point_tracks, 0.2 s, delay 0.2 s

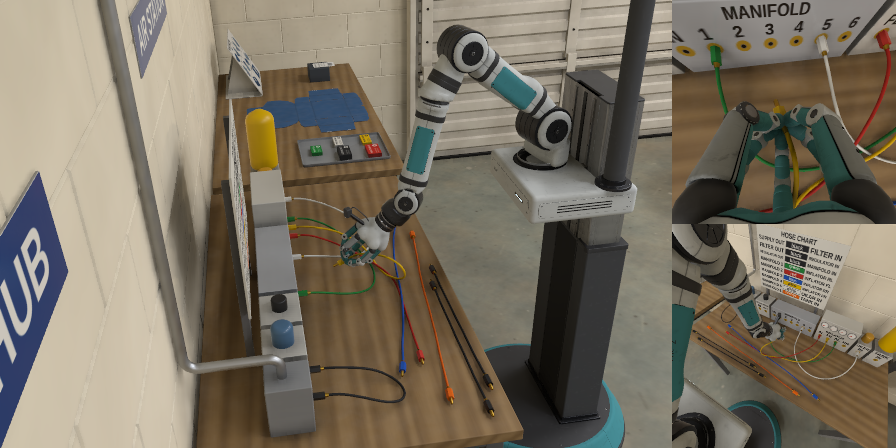R 32 96 1908, -63 64 44, 64 11 76, 7, tips 0 -11 141, 11 -5 143, 9 7 142, -9 7 142, -10 -5 143. Base. Camera 1118, -5 -87 -49
0: (374.7, 230.2, 1.855)
1: (343.5, 257.0, 1.898)
2: (349.5, 257.7, 1.918)
3: (0.000, -0.011, 0.141)
4: (0.011, -0.005, 0.143)
5: (0.009, 0.007, 0.142)
6: (-0.009, 0.007, 0.142)
7: (-0.010, -0.005, 0.143)
base: (0.000, 0.000, 0.000)

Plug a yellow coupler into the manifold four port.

0: (359.4, 237.7, 1.910)
1: (322.2, 254.5, 1.946)
2: (329.4, 259.1, 1.969)
3: (0.000, 0.006, 0.128)
4: (-0.019, 0.006, 0.116)
5: (-0.012, -0.016, 0.116)
6: (0.012, -0.016, 0.116)
7: (0.019, 0.007, 0.116)
